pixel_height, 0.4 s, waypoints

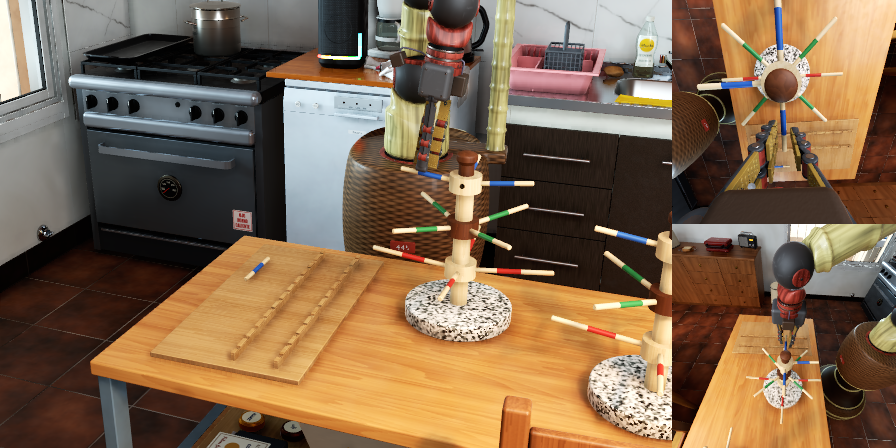R 161 485 1493, -13 99 4, -34 -1 -94, 20. Base. Camera 795, 0 38 92, 100 0 0

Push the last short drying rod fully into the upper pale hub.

R390133346499527498500 B500500500
